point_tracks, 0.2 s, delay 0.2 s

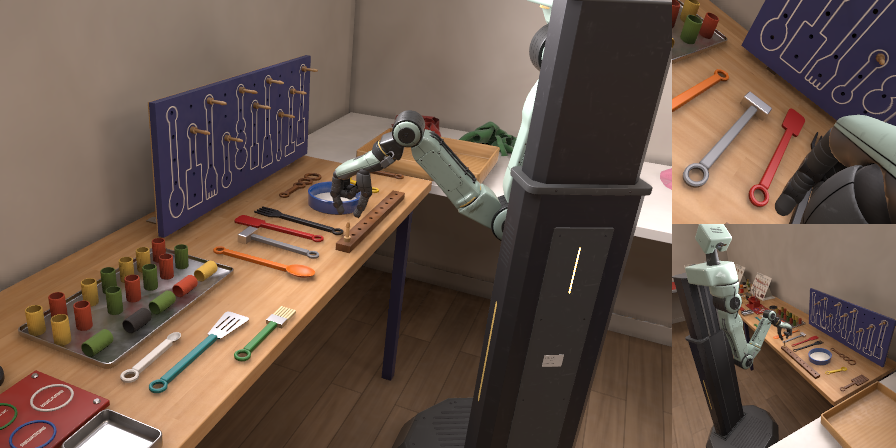R 34 -38 1606, -7 90 42, -91 -24 35, 12, tips 19 34 149, 20 78 150, 8 52 90, -13 49 80. Base. Camera 744, 5 -91 -42
0: (352.3, 163.5, 1.555)
1: (354.0, 209.5, 1.600)
2: (342.5, 206.7, 1.611)
3: (0.019, 0.034, 0.149)
4: (0.020, 0.078, 0.150)
5: (0.008, 0.052, 0.090)
6: (-0.013, 0.049, 0.080)
base: (0.000, 0.000, 0.000)

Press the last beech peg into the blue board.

0: (350.9, 167.6, 1.560)
1: (353.5, 213.3, 1.605)
2: (342.2, 210.7, 1.616)
5: (0.007, 0.052, 0.090)
6: (-0.013, 0.048, 0.079)
